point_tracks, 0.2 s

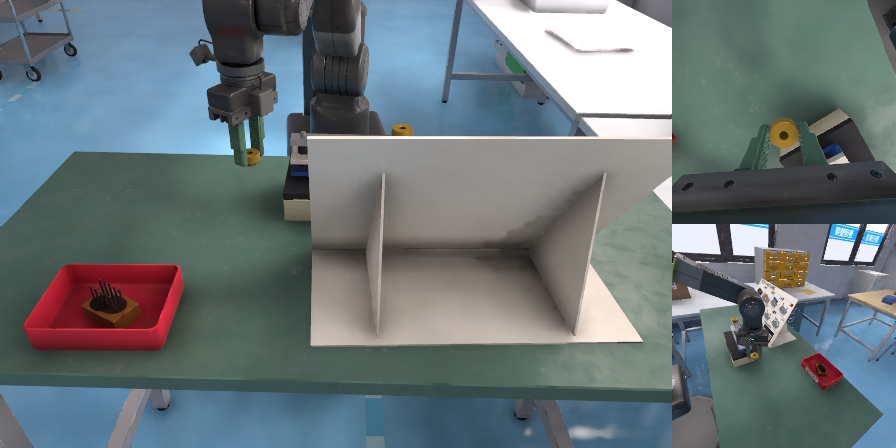R -142 -116 816, -1 82 58, 51 -49 71, 32. Base. Camera 485, 1 -81 -58
0: (241.2, 80.1, 0.747)
1: (238.0, 158.4, 0.798)
2: (258.2, 146.0, 0.835)
base: (0.000, 0.000, 0.000)

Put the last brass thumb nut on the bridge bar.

0: (251.8, 56.2, 0.726)
1: (255.7, 137.8, 0.778)
2: (260.9, 126.5, 0.813)
